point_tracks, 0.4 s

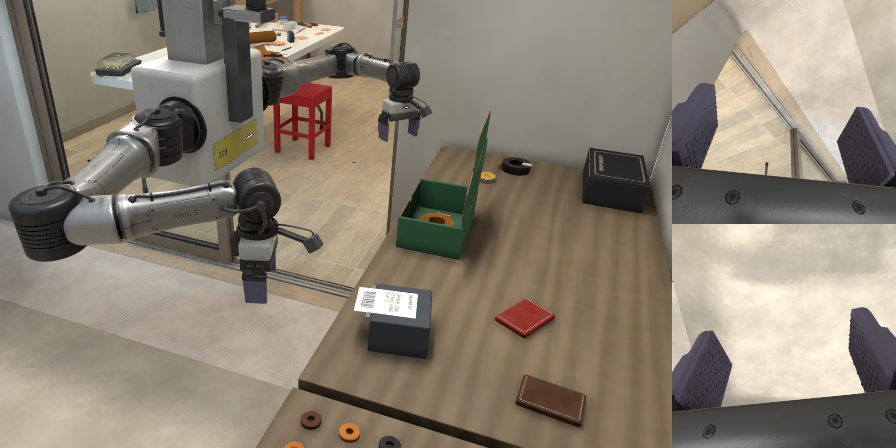R -137 101 1054, -2 87 49, -5 49 -87, 92. L 186 -271 1725, -2 87 49, -88 21 -42, 94. Base. Camera 739, 3 -87 -49
0: (256.9, 221.2, 0.995)
1: (264.8, 261.8, 1.103)
2: (254.6, 297.1, 1.005)
10: (400.5, 92.7, 1.666)
11: (381.1, 135.0, 1.701)
12: (413.1, 129.4, 1.749)
base: (0.000, 0.000, 0.000)

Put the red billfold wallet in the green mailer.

0: (256.8, 221.2, 0.995)
1: (264.8, 261.9, 1.102)
2: (254.6, 297.1, 1.005)
10: (400.6, 92.8, 1.666)
11: (381.2, 135.1, 1.701)
12: (413.2, 129.5, 1.749)
base: (0.001, -0.043, 0.245)
